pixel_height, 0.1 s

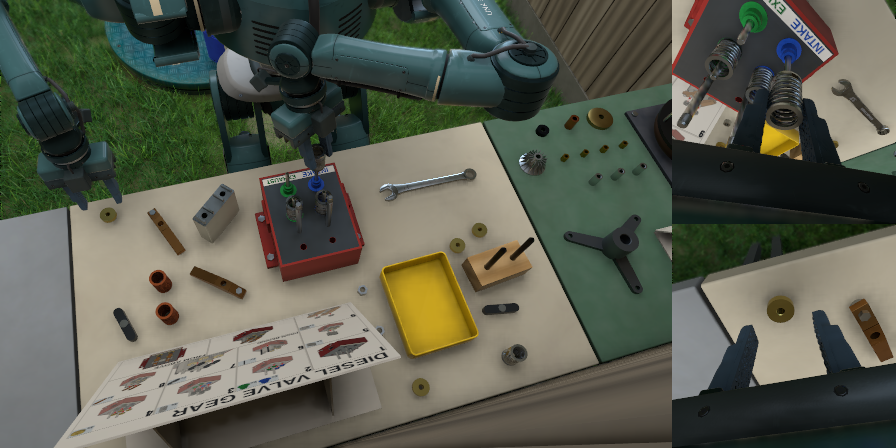R -400 822 431, 4 99 -16, 96 0 26, 52. L 7 698 462, 18 97 -18, 70 0 71, 29. Base. Camera 881, 5 90 43, 100 -5 0

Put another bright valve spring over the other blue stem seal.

R099198059 L317156179500500500489
